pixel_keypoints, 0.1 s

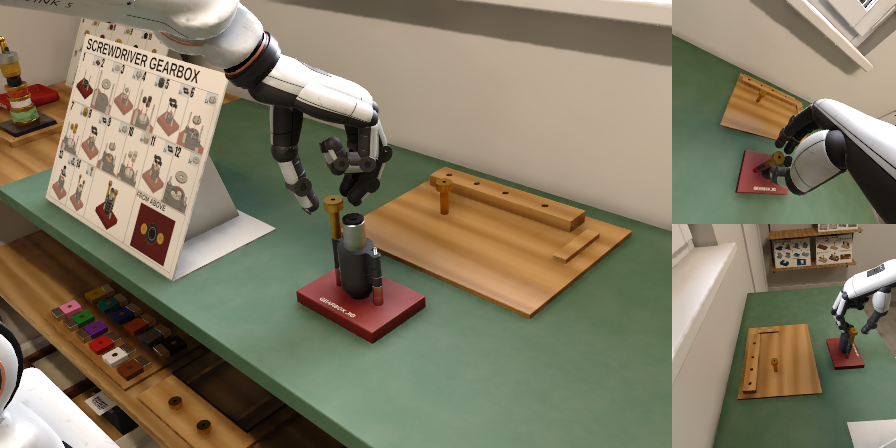R -7 -40 915, 9 87 48, 91 -27 32, 34, tips 21 39 177, 33 94 178, 9 94 178, -14 57 94, -31 56 84. Base. Camera 566, -8 -87 -49

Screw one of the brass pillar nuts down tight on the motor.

R485313499474461494513439505t500500500i500501500m500500500l500500500 B500500500
